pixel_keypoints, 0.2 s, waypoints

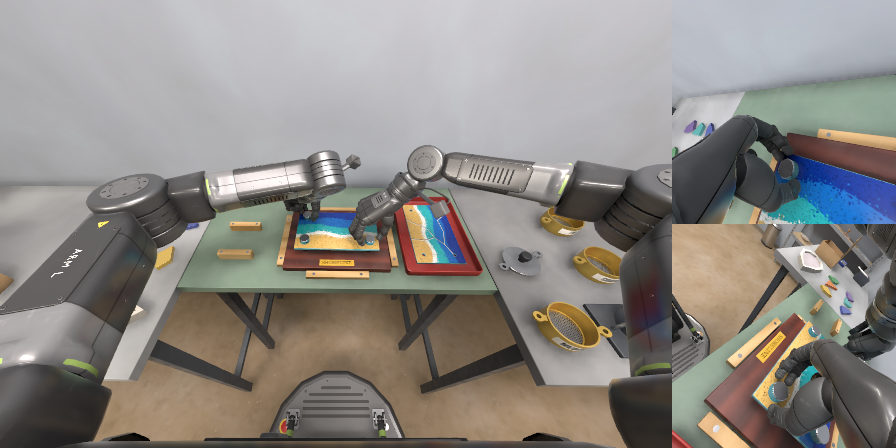R 89 35 576, 1 66 75, -98 15 -12, 32, tips 15 23 124, 24 70 125, 6 70 125, -10 40 66, -21 39 59. L -79 -30 635, 1 66 75, 69 54 -48, 31, tips 15 -24 124, 24 -70 126, 7 -70 125, -10 -41 66, -21 -39 60. Base. Head 0 46. Camera 521, 0 -66 -75

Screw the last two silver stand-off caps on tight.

R539468502543515508523523495t500500500m500500500r500500500l500500500 L466430500479489501464476499t500500500i500500500m500500500r500500500l500500500 B500500500
